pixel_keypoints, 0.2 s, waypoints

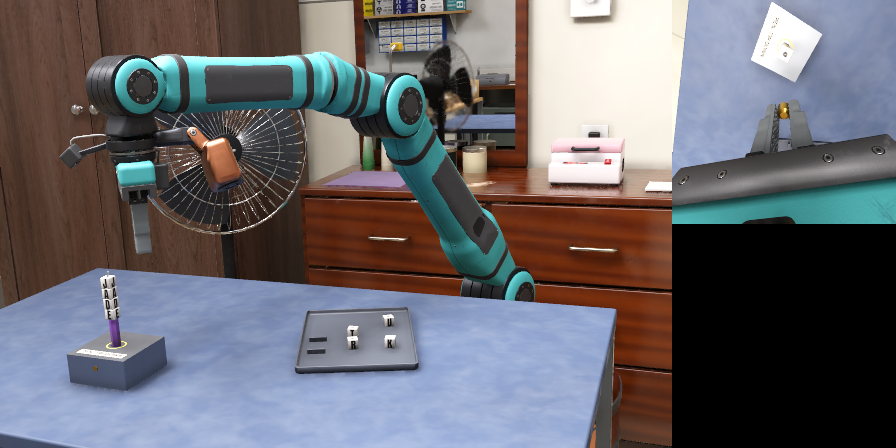R -278 28 1150, 5 97 22, -30 -20 93, 14. Base. Camera 470, -5 -97 -22

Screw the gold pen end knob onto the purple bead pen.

R266410499278535505276530493 B500500500
